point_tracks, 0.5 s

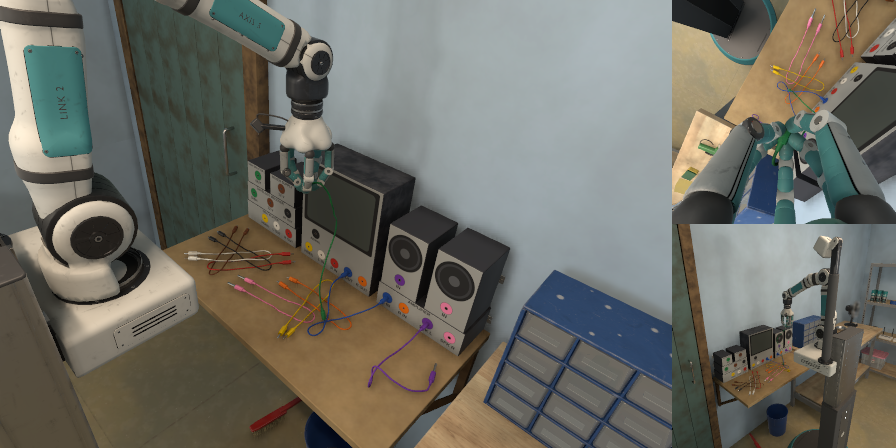R -62 -83 903, -5 83 56, 88 -23 42, 9, tips 0 -11 146, 17 -6 144, 7 10 146, -6 13 146, -11 -6 146. Base. Camera 853, 7 -83 -55
0: (305.8, 128.2, 0.836)
1: (298.7, 184.4, 0.897)
2: (311.4, 181.8, 0.909)
3: (0.000, -0.011, 0.146)
4: (0.017, -0.006, 0.144)
5: (0.007, 0.010, 0.146)
6: (-0.006, 0.013, 0.146)
7: (-0.011, -0.006, 0.146)
base: (0.000, 0.000, 0.000)

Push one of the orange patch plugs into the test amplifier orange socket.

0: (324.2, 176.4, 0.840)
1: (314.3, 229.7, 0.899)
2: (328.4, 226.2, 0.913)
3: (0.000, 0.010, 0.133)
4: (-0.006, 0.002, 0.128)
5: (-0.010, -0.015, 0.124)
6: (0.009, -0.013, 0.125)
7: (0.015, 0.005, 0.125)
